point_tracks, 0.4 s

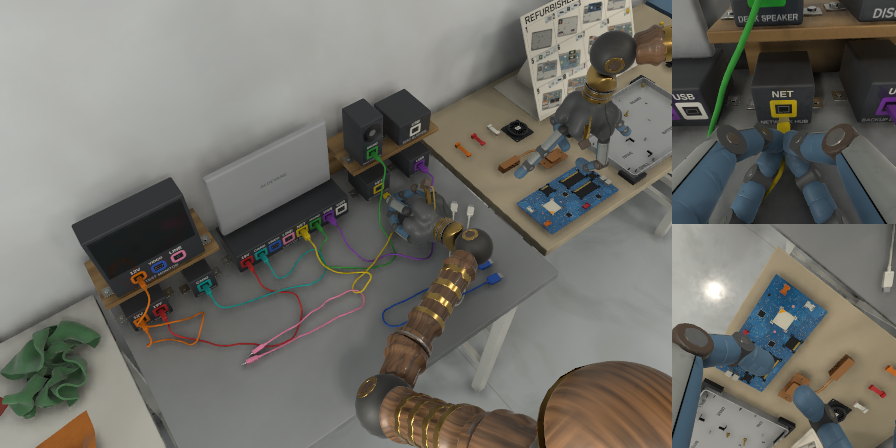R 537 -152 1322, 5 61 79, -41 -71 57, 32, tips 0 -26 163, 144 0 160, 0 26 162, -146 0 158. L 150 -56 1469, -52 -37 77, 43 -89 -14, 1, tips 0 9 176, 10 0 177, 2 -12 177, -12 1 177. Base. Camera 1184, -5 -60 -80
0: (586.5, 116.5, 1.227)
1: (578.2, 163.6, 1.307)
2: (563.5, 148.7, 1.337)
3: (0.000, -0.026, 0.163)
4: (0.144, 0.000, 0.160)
5: (0.000, 0.026, 0.162)
6: (-0.146, 0.000, 0.158)
10: (424.7, 218.3, 1.377)
11: (396.2, 197.1, 1.468)
12: (392.4, 204.6, 1.471)
13: (0.000, 0.009, 0.176)
14: (0.010, 0.000, 0.177)
15: (0.002, -0.012, 0.177)
16: (-0.012, 0.001, 0.177)
base: (0.000, 0.000, 0.000)

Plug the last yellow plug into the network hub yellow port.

0: (586.4, 116.5, 1.227)
1: (578.1, 163.6, 1.307)
2: (563.6, 148.7, 1.337)
3: (0.000, -0.026, 0.162)
4: (0.146, 0.000, 0.158)
10: (423.5, 215.6, 1.380)
11: (394.6, 195.3, 1.470)
12: (390.8, 202.3, 1.472)
13: (0.000, -0.005, 0.167)
14: (-0.012, 0.000, 0.162)
15: (0.000, 0.012, 0.161)
16: (0.011, 0.000, 0.161)
